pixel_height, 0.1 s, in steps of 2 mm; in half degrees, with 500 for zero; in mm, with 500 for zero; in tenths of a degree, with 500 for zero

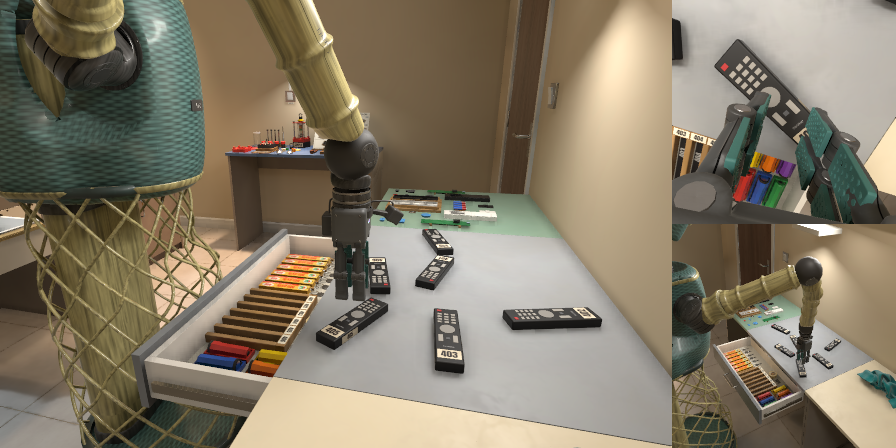R 25 322 642, 1 100 1, -19 1 -98, 37. Base. Camera 1214, 0 31 95, 100 1 0

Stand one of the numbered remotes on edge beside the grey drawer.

R351283446500492500520 B500500500
